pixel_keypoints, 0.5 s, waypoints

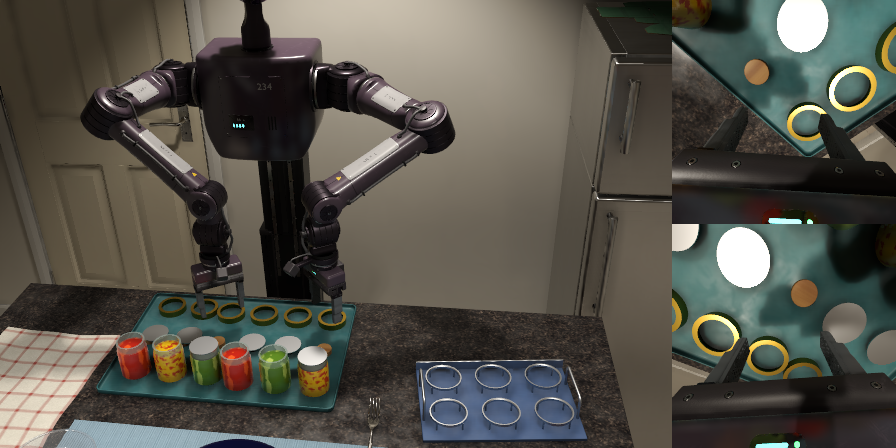R -271 196 1751, 4 87 49, -91 23 -33, 82. L -23 195 1707, 4 87 49, -54 -39 75, 82. Base. Camera 1101, -4 -87 -49

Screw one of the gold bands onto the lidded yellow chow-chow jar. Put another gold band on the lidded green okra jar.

R387547535405593545380625523 L492555539484603537505633539 B500500500
